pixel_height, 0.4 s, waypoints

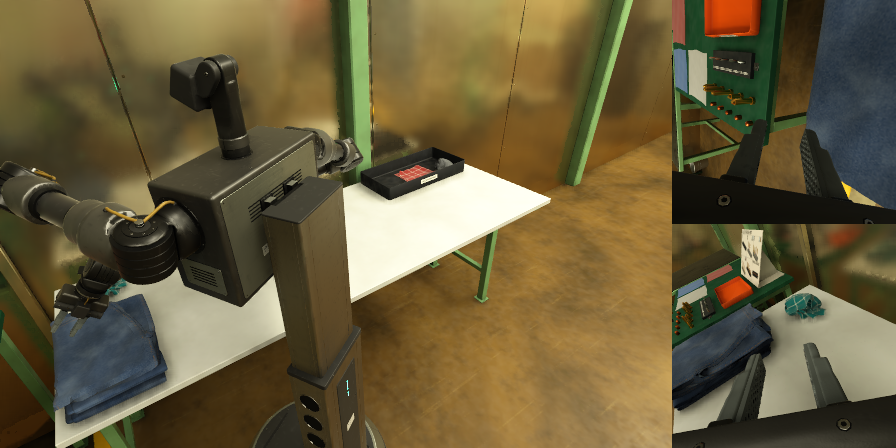R -457 670 1160, -92 34 -18, -15 10 98, 38. L -767 736 724, -65 71 -29, 65 71 28, 33. Base. Camera 964, -4 54 84, 100 7 0

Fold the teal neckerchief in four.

R216213294500500500500 L063328228500500500500 B521498375
